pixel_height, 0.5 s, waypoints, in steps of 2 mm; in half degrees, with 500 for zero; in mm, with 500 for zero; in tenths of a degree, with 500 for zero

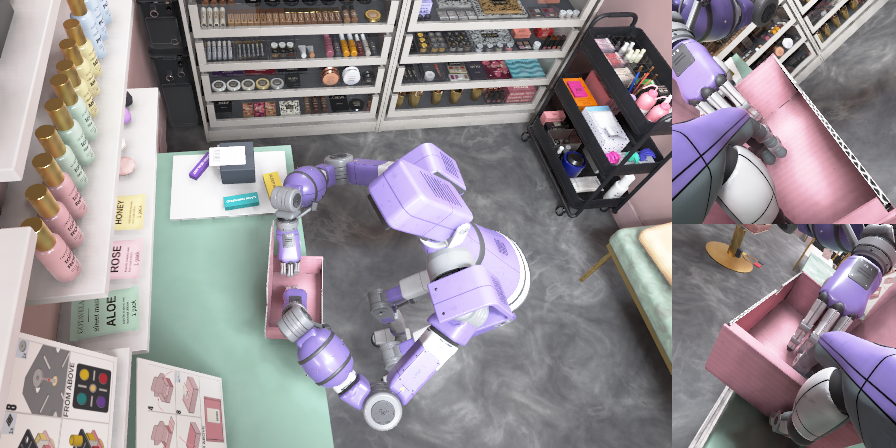R -19 1336 701, 0 100 0, 10 0 -99, 15, tips 15 40 123, 20 70 125, 4 69 124, -12 67 121. L 0 1343 548, -6 100 1, 1 1 -100, 79, tips 15 0 124, 21 -94 126, 4 -94 125, -12 -95 122. Base. Camera 2180, 7 84 54, 100 -8 0

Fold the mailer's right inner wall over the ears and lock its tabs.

R292263422489501499485t504530483i500484495m500494499r500497499 L296313414499500499498t499498501i500500499m500499501r500500500 B500500500
